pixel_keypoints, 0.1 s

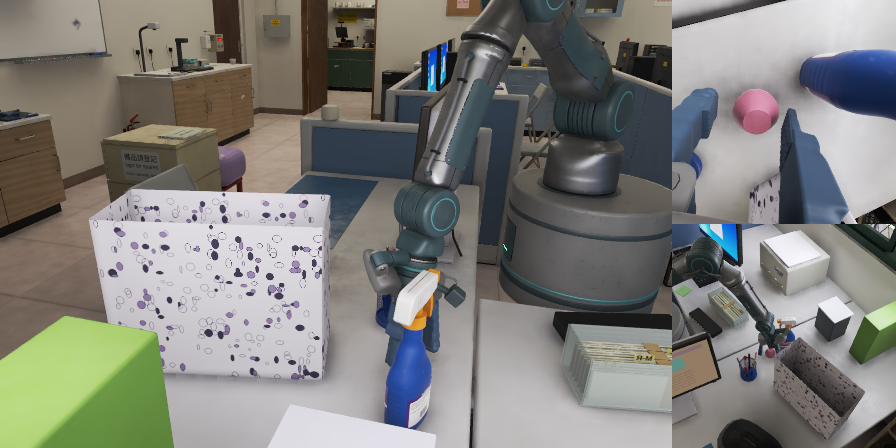R 99 218 808, -15 97 19, -72 2 -69, 75. Camera 543, 1 -93 -37

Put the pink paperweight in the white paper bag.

R574598504572697487550708521
